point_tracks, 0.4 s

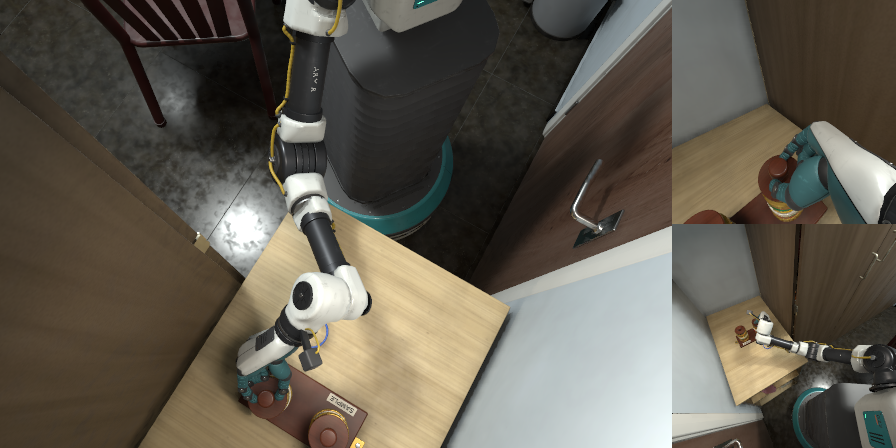R -120 293 894, 4 84 54, -100 8 -4, 16, tips 15 25 124, 15 68 126, 7 45 62, -10 43 55, -22 42 51. Base. Camera 1080, 1 -25 -97
0: (256.0, 344.2, 0.829)
1: (275.3, 393.3, 0.895)
2: (254.1, 395.2, 0.893)
3: (0.015, 0.025, 0.124)
4: (0.015, 0.068, 0.126)
5: (0.007, 0.045, 0.062)
6: (-0.010, 0.043, 0.055)
7: (-0.022, 0.042, 0.051)
base: (0.000, 0.000, 0.000)

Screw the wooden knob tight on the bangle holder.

0: (247.5, 352.8, 0.816)
1: (283.8, 386.9, 0.900)
2: (244.0, 402.6, 0.887)
3: (0.015, 0.002, 0.124)
4: (0.016, 0.093, 0.126)
5: (0.007, 0.045, 0.070)
6: (-0.010, 0.042, 0.061)
7: (-0.022, 0.041, 0.055)
